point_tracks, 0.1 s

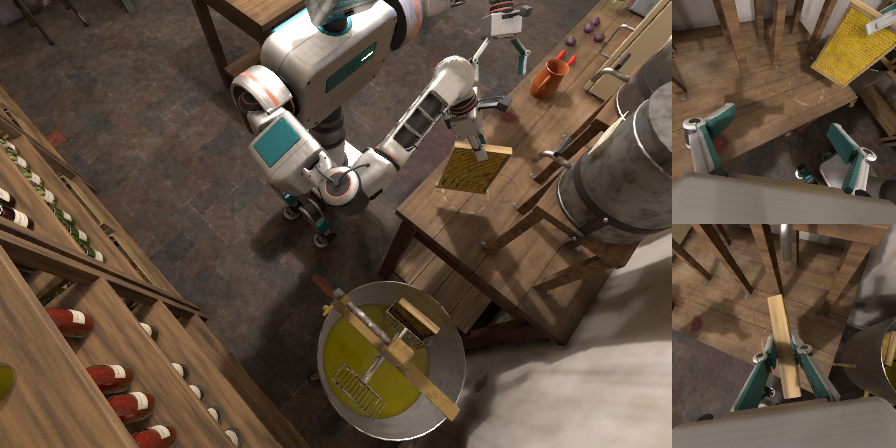R 398 -202 900, 55 43 71, -20 90 -40, 23. L 518 -463 1049, 13 92 37, -98 18 -8, 144. Camera 1446, 0 -40 -92
0: (469.0, 120.2, 0.815)
1: (480.7, 142.7, 0.908)
2: (480.4, 155.3, 0.892)
10: (499.5, 35.1, 1.005)
11: (473.2, 81.3, 1.042)
12: (521.6, 74.2, 1.056)

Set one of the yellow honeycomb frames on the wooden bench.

0: (474.1, 120.6, 0.861)
1: (485.1, 144.4, 0.950)
2: (485.1, 150.1, 0.943)
10: (499.4, 34.8, 1.004)
11: (473.1, 81.0, 1.041)
12: (521.5, 73.9, 1.055)
